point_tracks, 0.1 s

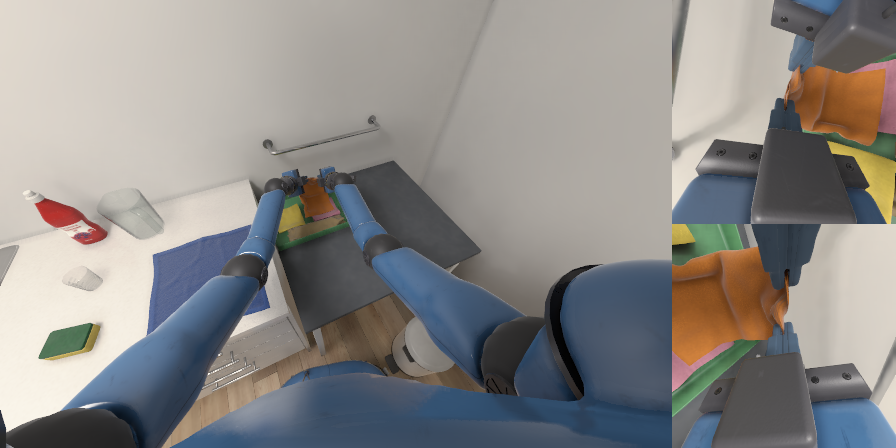R -63 -201 971, -38 -27 88, -21 -90 -37, 3. L -134 -185 938, 28 -32 90, 26 93 25, 3. Base. Head -10 52. Camera 1565, 0 -61 -79
0: (330.4, 179.4, 0.865)
1: (321.0, 179.2, 0.975)
2: (319.7, 173.9, 0.966)
10: (289.7, 183.4, 0.829)
11: (303.7, 181.3, 0.941)
12: (302.1, 176.0, 0.935)
base: (0.000, 0.000, 0.000)
head: (-0.176, 0.909)

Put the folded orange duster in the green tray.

0: (330.7, 180.8, 0.872)
1: (321.2, 179.6, 0.981)
2: (320.1, 175.1, 0.973)
10: (289.4, 184.5, 0.834)
11: (303.1, 181.7, 0.945)
12: (301.6, 177.0, 0.939)
